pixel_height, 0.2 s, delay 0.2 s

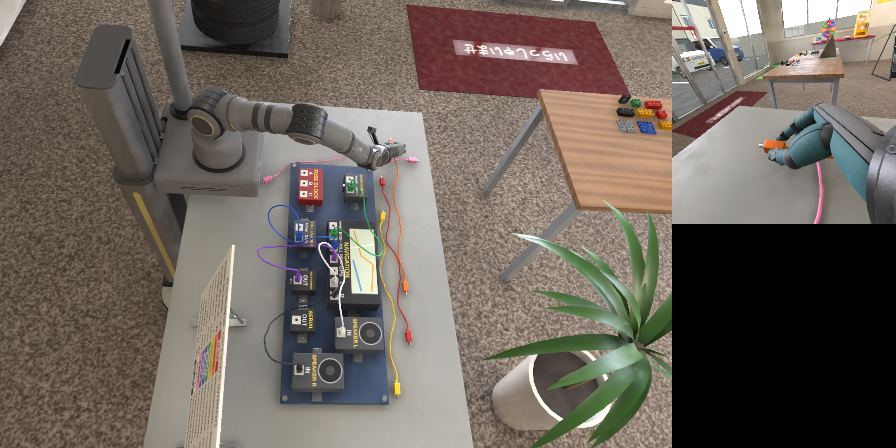R 317 1151 1026, -1 61 79, 100 0 1, 3, tips 13 27 105, 15 48 106, 6 37 53. Base. Camera 1184, 9 85 52, 99 -11 0

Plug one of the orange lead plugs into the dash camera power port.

R392121062500500500497t501514496i501486495m500500501
